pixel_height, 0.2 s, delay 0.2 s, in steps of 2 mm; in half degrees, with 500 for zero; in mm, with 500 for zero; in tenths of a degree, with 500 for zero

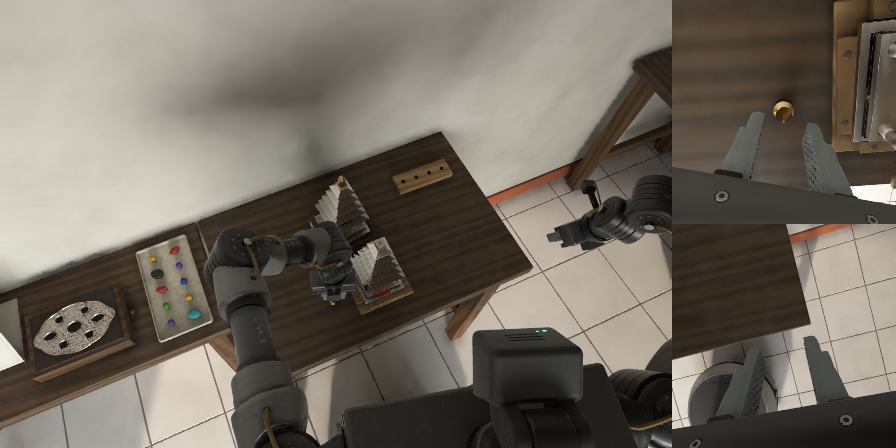R 507 1042 529, -13 93 33, 93 0 36, 36. L -27 1253 461, 0 100 0, 100 0 8, 36. Base. Camera 2095, -1 88 47, 100 2 0

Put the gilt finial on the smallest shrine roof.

R560233526 L333298406499500501499 B500500500
